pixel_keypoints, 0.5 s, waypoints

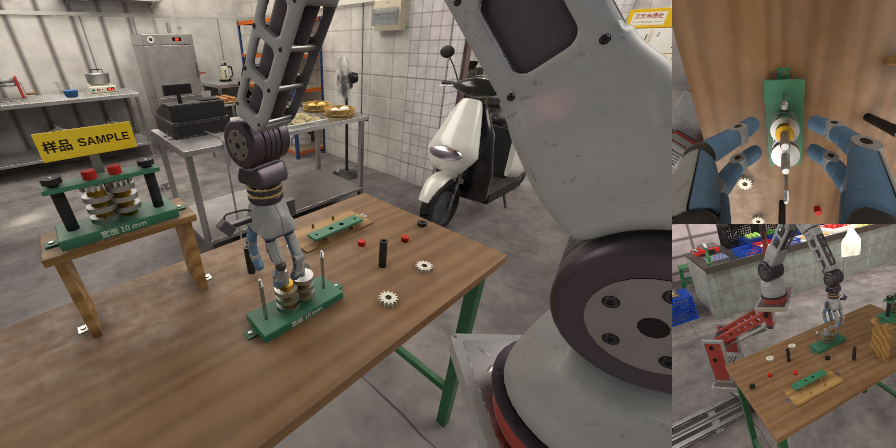R -116 86 641, 3 87 49, -64 -36 68, 53, tips 19 -35 147, 18 35 147, -18 35 147, -18 -35 147. Base. Camera 516, -2 -87 -49

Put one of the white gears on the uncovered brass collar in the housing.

R518441587531531579506509579t500500500i500500500m500501500r500499500
